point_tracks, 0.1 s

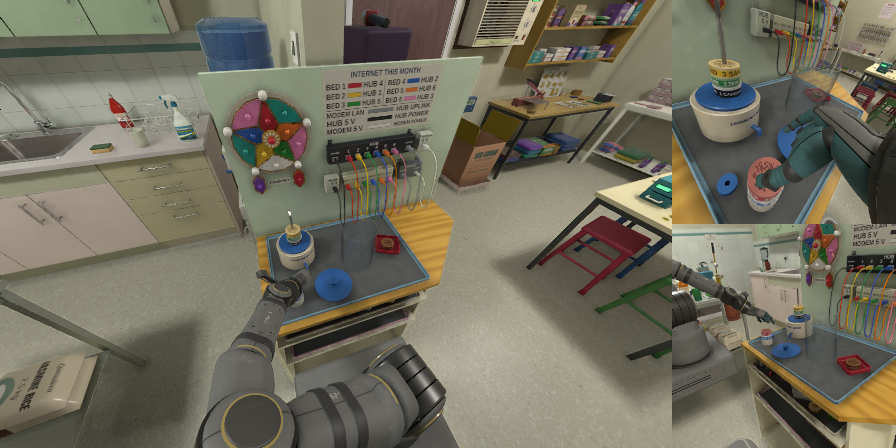R -130 180 734, -35 32 88, 77 -45 46, 47, tips 12 -1 104, 13 80 105, 6 37 62. Base. Head -18 44. Camera 766, 0 -72 -69
0: (303.6, 273.6, 0.628)
1: (286.7, 283.8, 0.719)
2: (304.0, 272.5, 0.750)
3: (0.012, -0.001, 0.104)
4: (0.013, 0.080, 0.105)
5: (0.006, 0.037, 0.062)
base: (0.000, 0.000, 0.000)
head: (-0.315, 0.768)

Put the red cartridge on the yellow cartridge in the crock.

0: (302.9, 284.7, 0.625)
1: (286.1, 293.6, 0.716)
2: (303.5, 281.9, 0.747)
3: (0.012, 0.000, 0.104)
head: (-0.313, 0.768)
